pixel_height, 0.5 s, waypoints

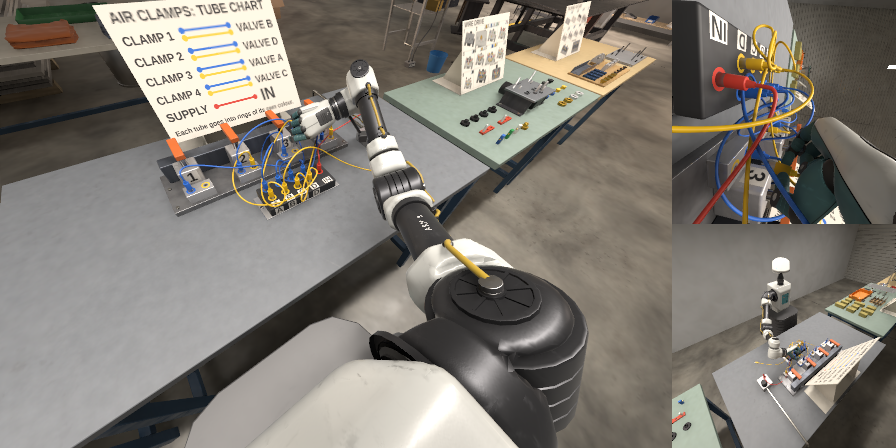R -105 399 598, -77 55 32, -45 -11 -89, 2, tips 17 34 106, 19 57 108, 7 46 62, -10 44 55, -22 42 51. Base. Camera 503, 5 82 58, 100 -6 0

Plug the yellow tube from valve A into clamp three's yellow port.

R291136086519495513498t501510495i502491495m500500500r500499500l501501500 B501499500
